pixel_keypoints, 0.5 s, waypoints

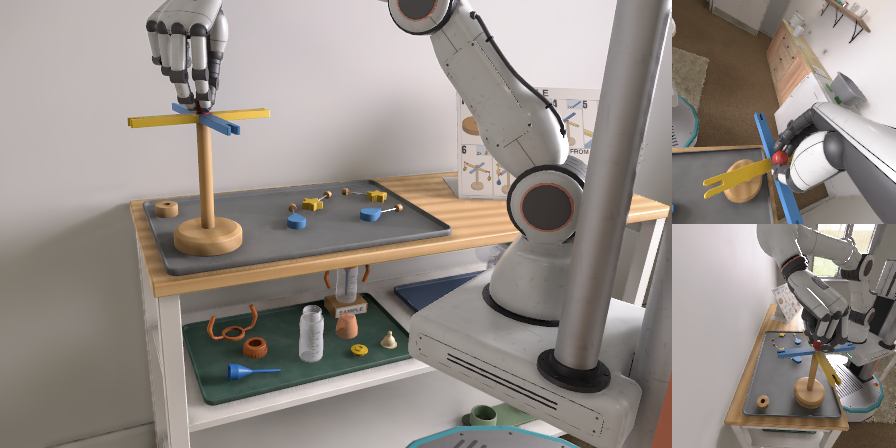R -227 -216 947, -4 93 36, -19 35 -92, 21, tips 22 45 176, 34 86 178, 9 89 177, -14 57 87, -30 57 78. Camera 431, 4 -93 -36

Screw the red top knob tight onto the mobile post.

R364201501370310493363313509t503531489i497484494m499486494r500501494l500502495
